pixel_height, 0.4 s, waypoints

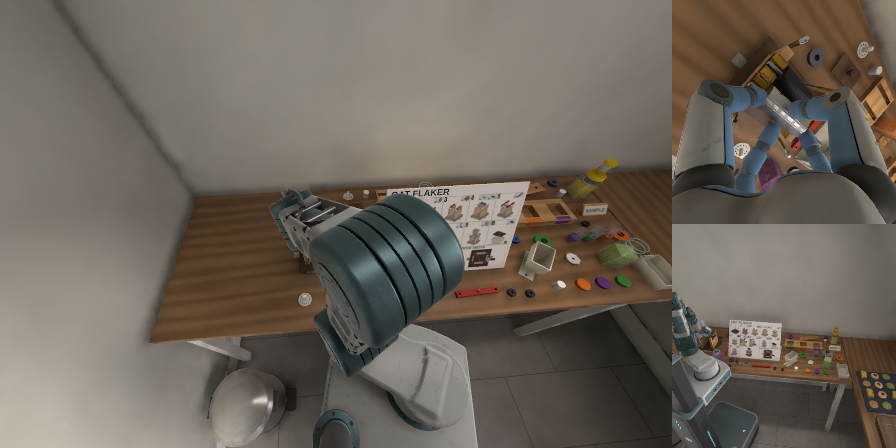R -54 607 382, 6 92 38, 99 -10 9, 63, tips 0 -41 157, 20 0 151, 0 42 158, -20 0 151. Base. Head 10 55. Camera 767, 0 82 57, 100 0 0

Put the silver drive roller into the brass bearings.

R317236154500500507485t500514496i499500500m500477493r500500500
